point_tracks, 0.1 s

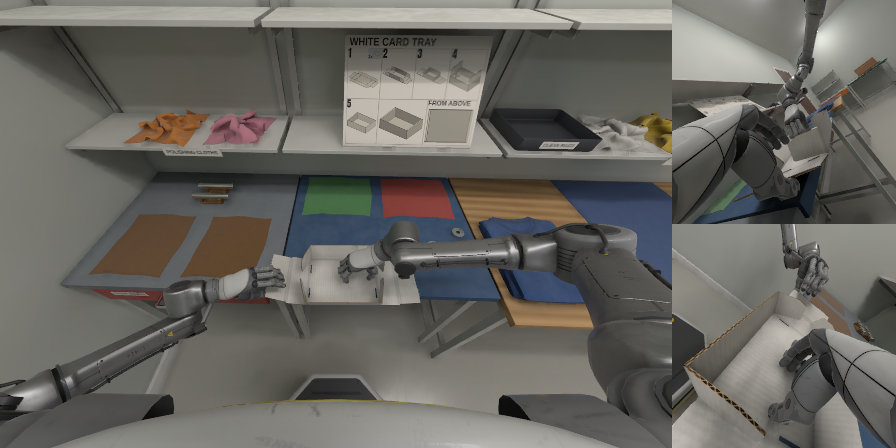R 74 181 749, 0 64 77, -100 0 0, 59, tips 13 14 134, 25 88 135, 7 89 135, -11 89 132. L -188 196 678, 66 29 69, -68 62 39, 55, tips 13 -15 134, 25 -85 136, 7 -86 135, -11 -86 131. Base. Head 0 50. Camera 709, 0 -64 -77
0: (360.3, 258.8, 0.657)
1: (368.8, 277.3, 0.749)
2: (345.2, 277.2, 0.749)
3: (0.013, 0.014, 0.134)
4: (0.025, 0.088, 0.135)
5: (0.007, 0.089, 0.135)
6: (-0.011, 0.089, 0.132)
10: (234.3, 283.9, 0.595)
11: (266.1, 293.9, 0.693)
12: (280.1, 281.4, 0.663)
13: (0.013, -0.015, 0.134)
14: (0.025, -0.085, 0.136)
15: (0.007, -0.086, 0.135)
16: (-0.011, -0.086, 0.131)
base: (0.000, 0.000, 0.000)
head: (0.001, 0.873)

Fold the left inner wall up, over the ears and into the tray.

0: (360.4, 260.6, 0.665)
1: (366.8, 279.0, 0.757)
2: (348.0, 278.9, 0.757)
3: (0.013, 0.020, 0.134)
4: (0.025, 0.089, 0.135)
5: (0.006, 0.087, 0.136)
10: (238.5, 272.9, 0.582)
11: (269.8, 286.4, 0.677)
12: (284.7, 274.9, 0.647)
13: (0.013, -0.016, 0.135)
14: (0.025, -0.086, 0.135)
16: (-0.011, -0.087, 0.131)
head: (0.002, 0.873)
